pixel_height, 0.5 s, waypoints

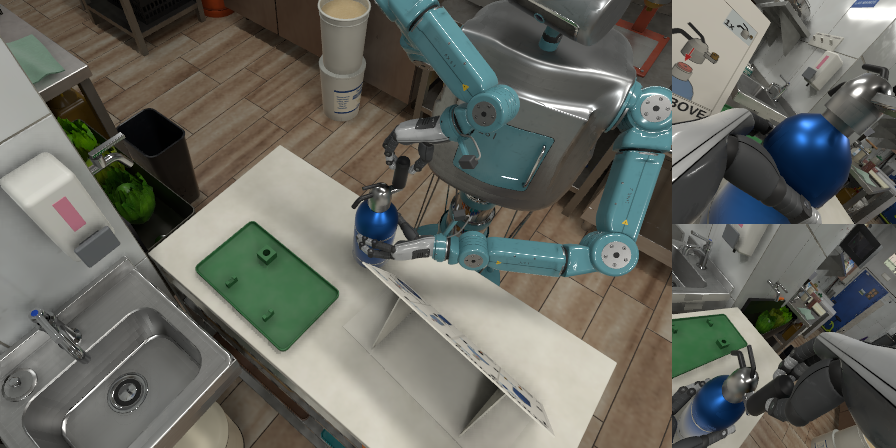R 148 701 610, -10 99 2, -90 -10 43, 22, tips 14 29 124, 24 66 125, 6 66 125. L 113 892 588, -68 12 72, 73 -1 69, 94, tips 15 9 124, 21 -100 125, 4 -99 127. Camera 1030, 1 83 55, 100 -2 0

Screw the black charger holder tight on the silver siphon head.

R403164329500577499486t501501500m500500500 L377226137500500500485t497462503i500521503m500518500
